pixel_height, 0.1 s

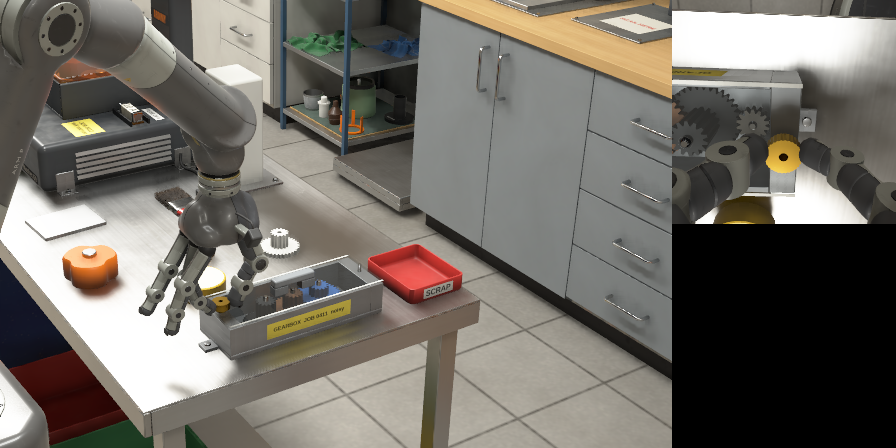R -150 837 1438, 0 100 0, -84 -1 -54, 21, tips 0 -23 176, 30 94 176, 0 20 178, -30 106 172. Camera 919, 1 44 90, 100 -2 0

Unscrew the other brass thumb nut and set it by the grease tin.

R220294084500502500503t500497499i500500500m500502500r500501499
